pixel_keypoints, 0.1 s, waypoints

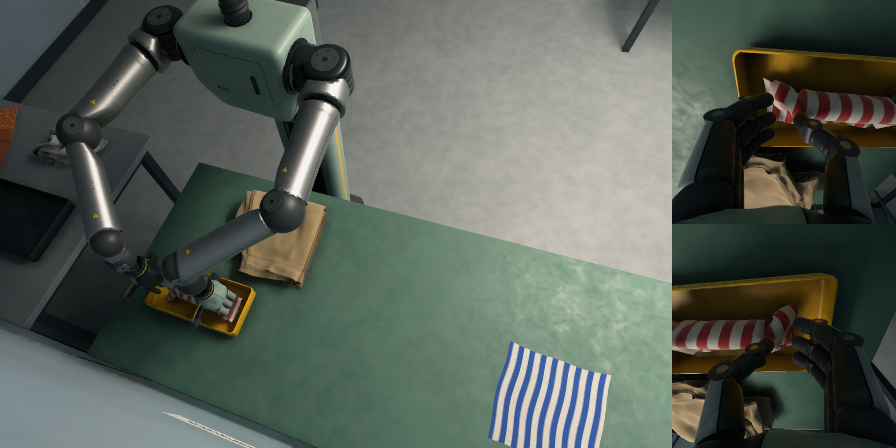R -514 186 1322, 15 44 89, -93 -24 28, 19, tips 0 -20 146, 23 19 147, 0 17 147, -23 17 146. L -336 232 1278, 7 41 91, -94 -29 20, 19, tips 0 20 145, 23 -21 148, 0 -17 146, -23 -17 146. Base. Camera 1280, -10 -47 -88

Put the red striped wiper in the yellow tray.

R308552487330582485322579482t500503499i500499500m500500499r500500500 L370584485379606480388612481t500497499i500504499m500500501r500499500 B500500500
